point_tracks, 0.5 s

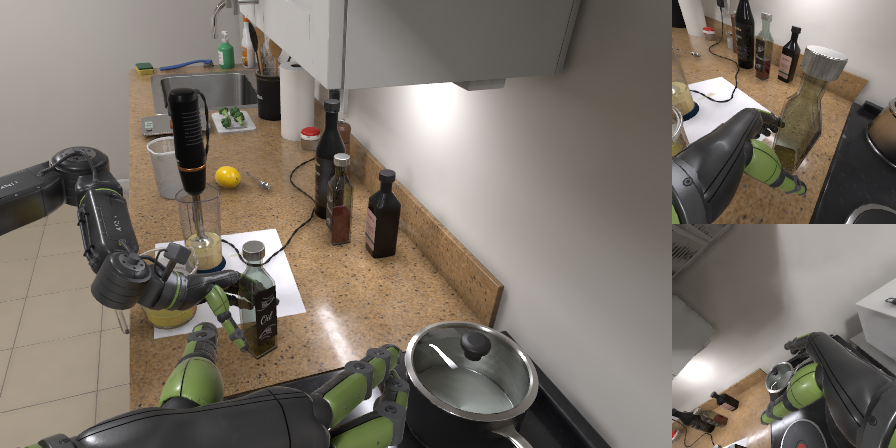R -26 80 307, 17 -20 97, 98 13 -14, 96, tips 15 -12 123, 21 106 124, 4 106 125, -13 107 122, -28 104 102. L -130 160 815, 68 71 18, -31 49 -81, 92, tips 15 6 125, 22 -100 125, 4 -100 125, -13 -100 121, -27 -98 105. Camera 624, 3 -85 -52
0: (214.9, 490.4, 0.191)
1: (204.3, 336.6, 0.316)
2: (385.7, 367.4, 0.299)
3: (0.015, -0.012, 0.123)
4: (0.021, 0.106, 0.124)
5: (0.004, 0.106, 0.125)
6: (-0.013, 0.107, 0.122)
7: (-0.028, 0.104, 0.102)
10: (202.8, 269.5, 0.794)
11: (240.2, 343.7, 0.769)
12: (269.8, 299.2, 0.860)
13: (0.015, 0.006, 0.125)
14: (0.022, -0.100, 0.125)
15: (0.004, -0.100, 0.125)
16: (-0.013, -0.100, 0.121)
17: (-0.027, -0.098, 0.105)

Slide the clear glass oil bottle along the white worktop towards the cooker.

0: (214.8, 490.7, 0.191)
1: (204.4, 336.9, 0.315)
2: (385.8, 367.6, 0.299)
10: (196.8, 249.7, 0.776)
11: (234.1, 326.0, 0.750)
12: (266.2, 281.0, 0.844)
13: (0.015, 0.011, 0.124)
14: (0.021, -0.104, 0.124)
15: (0.004, -0.105, 0.125)
16: (-0.013, -0.105, 0.121)
17: (-0.028, -0.104, 0.102)
